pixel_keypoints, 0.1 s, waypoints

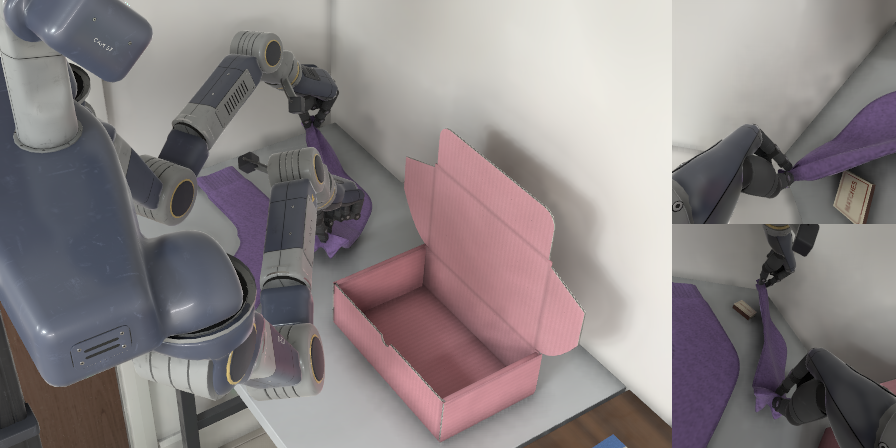R -13 9 1737, 1 74 67, 48 -59 65, 0, tips 15 34 125, 17 49 125, 6 44 63, -10 41 57, -22 42 51. L -40 -187 1946, -9 58 81, -89 31 -32, 0, tips 12 -37 125, 17 -52 126, 6 -44 66, -10 -41 58, -21 -39 53. Base. Camera 1183, 1 -77 -64

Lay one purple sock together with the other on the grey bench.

R469421479467516478475502480t502523491i504479489m500500500r500501500l501499500 L454270478445343479456338479t505479493i503518492m500499498r500500499l500500499 B500500500
